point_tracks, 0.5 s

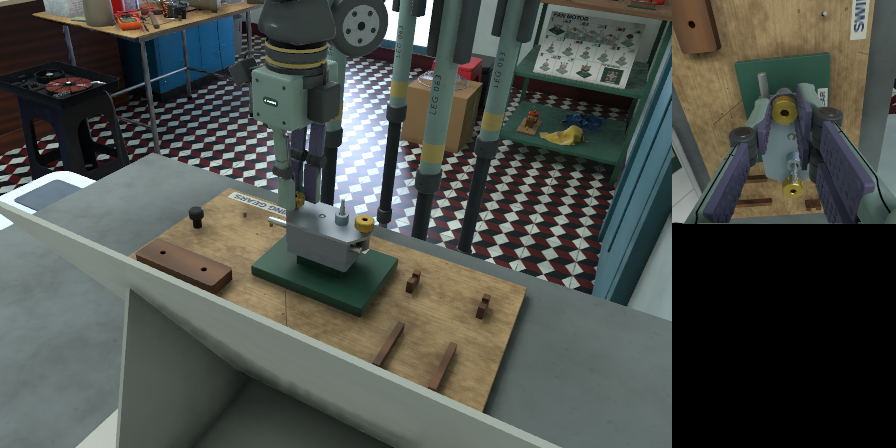R -48 -41 638, -5 83 55, 55 -44 71, 19. Camera 437, 5 -83 -55
0: (295.1, 90.1, 0.572)
1: (283.8, 195.1, 0.624)
2: (304.0, 182.0, 0.652)

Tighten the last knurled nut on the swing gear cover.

0: (295.2, 89.2, 0.571)
1: (286.3, 198.8, 0.616)
2: (301.5, 177.3, 0.660)
